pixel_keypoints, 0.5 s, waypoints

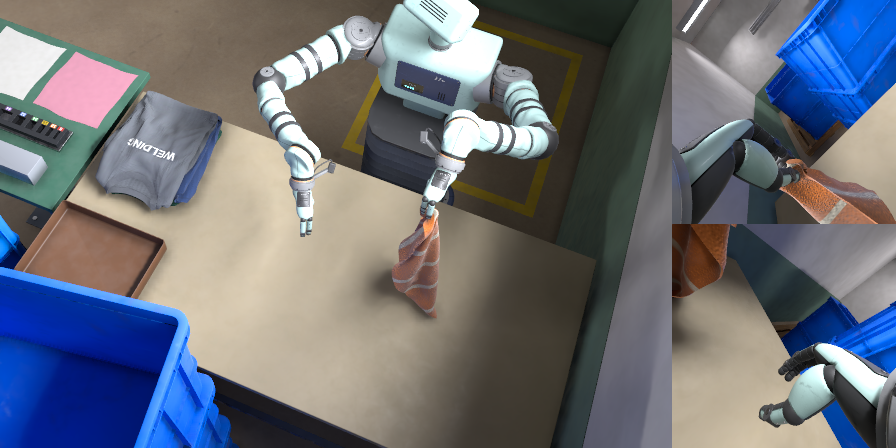R -79 -4 1825, -4 47 88, 0 88 -47, 44, tips 13 11 105, 17 68 106, 4 68 105. L 205 -29 1553, -11 61 78, 36 -71 60, 1, tips 11 -27 105, 18 -40 105, 3 -42 106. Base. Camera 2671, 5 -47 -88

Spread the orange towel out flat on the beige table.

R470463500470479501469514499t500500500i500500500m500500500 L603415478592466478590473480t506468486i497519489m501512493 B500500500
